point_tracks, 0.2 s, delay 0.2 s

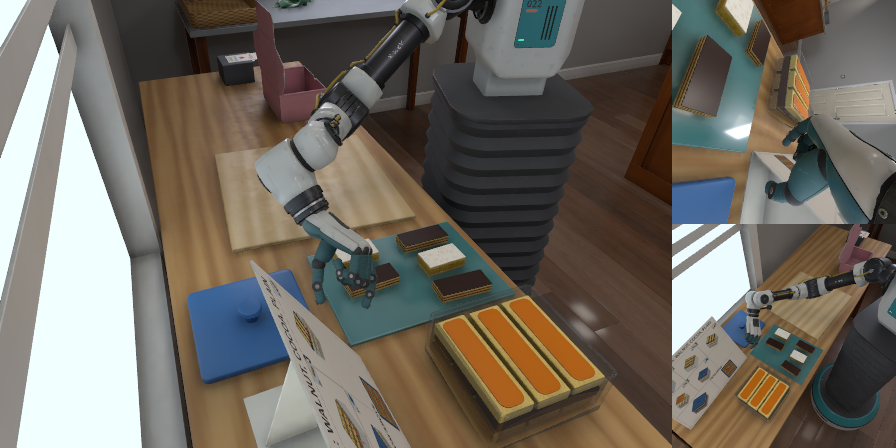R 12 116 757, -6 100 2, 99 7 -11, 37, tips 15 11 124, 15 82 126, 7 44 74, -10 40 66, -22 39 60. Base. Camera 647, -1 -80 -60
0: (347.5, 220.7, 0.754)
1: (324.7, 295.4, 0.760)
2: (360.8, 298.4, 0.754)
3: (0.015, 0.011, 0.124)
4: (0.015, 0.082, 0.126)
5: (0.007, 0.044, 0.074)
6: (-0.010, 0.040, 0.066)
7: (-0.022, 0.039, 0.060)
base: (0.000, 0.000, 0.000)

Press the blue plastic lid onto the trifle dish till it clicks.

0: (294.8, 218.6, 0.782)
1: (266.5, 287.1, 0.795)
2: (298.7, 294.6, 0.781)
4: (0.015, 0.083, 0.126)
6: (-0.010, 0.040, 0.065)
7: (-0.021, 0.040, 0.059)
